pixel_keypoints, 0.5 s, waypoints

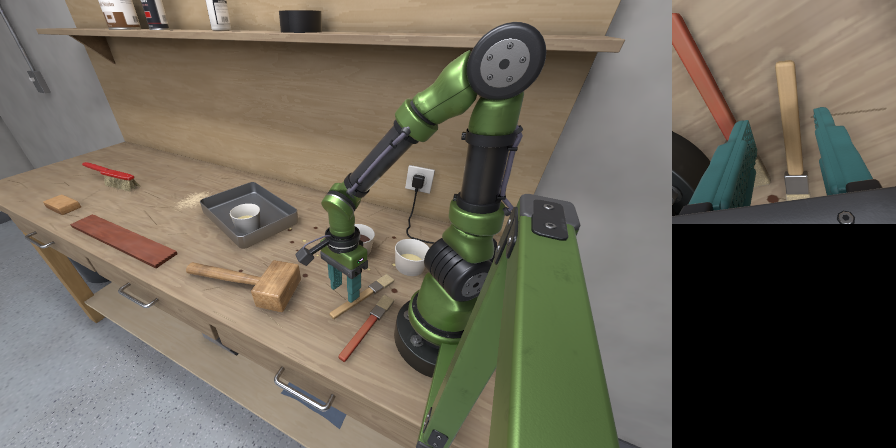R 20 145 649, 5 85 52, -68 -35 64, 46. Camera 564, 0 -82 -57

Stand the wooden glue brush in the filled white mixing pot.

R514520525527597513508576519
